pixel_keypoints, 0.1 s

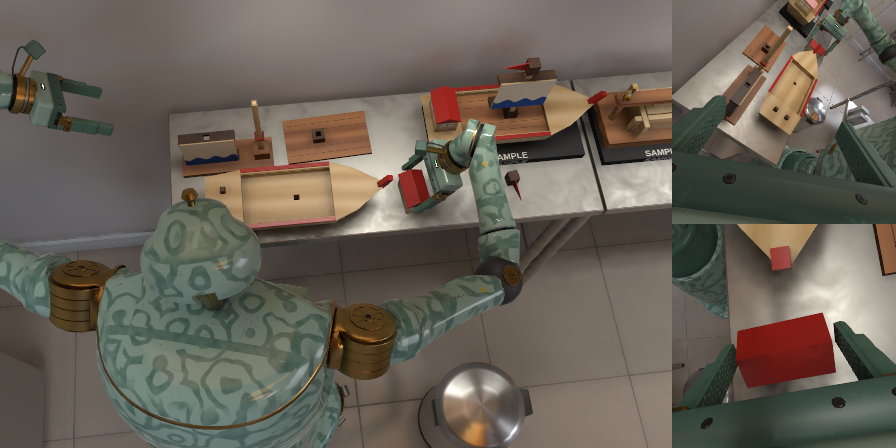R 175 -82 1576, -53 41 74, -22 -91 35, 95. L -436 -211 1305, 80 10 59, 38 67 -63, 110. Base. Camera 2342, 2 -36 -93

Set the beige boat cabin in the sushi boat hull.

R610407503580468507572423498 L197309500 B500500500
